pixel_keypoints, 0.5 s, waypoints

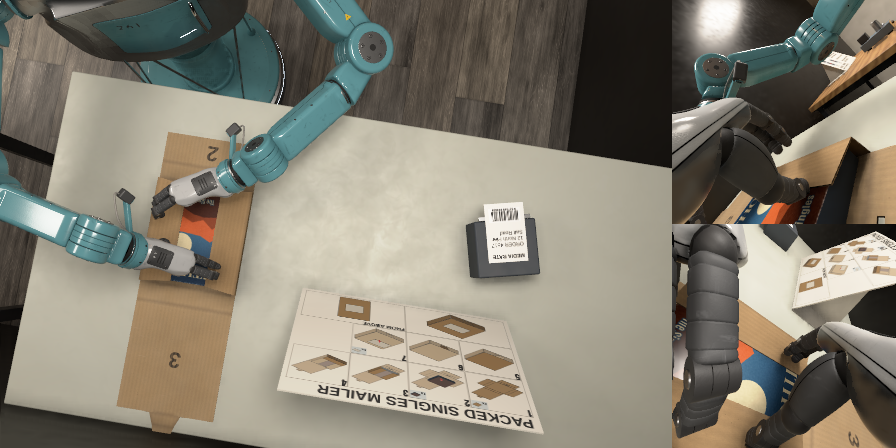R -293 67 1112, 2 9 100, 92 38 -5, 96, tips 15 -7 123, 21 106 124, 4 107 126. L -319 -39 1104, -56 33 76, 71 -29 64, 44, tips 15 -18 124, 21 -77 125, 4 -77 125. Base. Camera 1160, 0 -8 -100

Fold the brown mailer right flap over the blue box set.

R333547503327533502377565503t501500500i500499500m500500499 L353433501347461503315476500t500501500i500500500m500500500 B500500500
